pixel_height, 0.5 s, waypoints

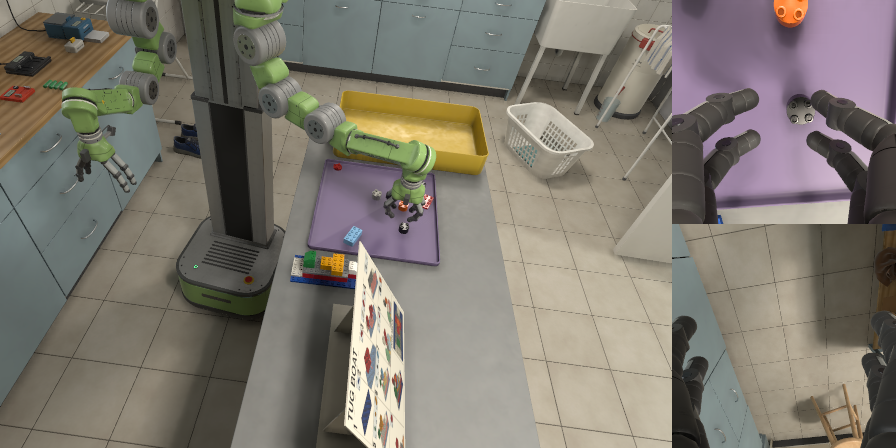R -608 936 1047, 0 100 0, 97 0 -24, 126, tips 18 -74 147, 18 74 147, -18 74 147, -18 -74 147. L 283 966 1013, 4 98 20, 97 1 -23, 38, tips 18 27 147, 18 -27 147, -18 -27 146, -18 27 146. Base. Camera 1044, 6 71 70, 100 -8 0

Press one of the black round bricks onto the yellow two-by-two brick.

R106178107500500500500 L407211063498484499501t500499500i500500500m500500500r500500500 B500500500
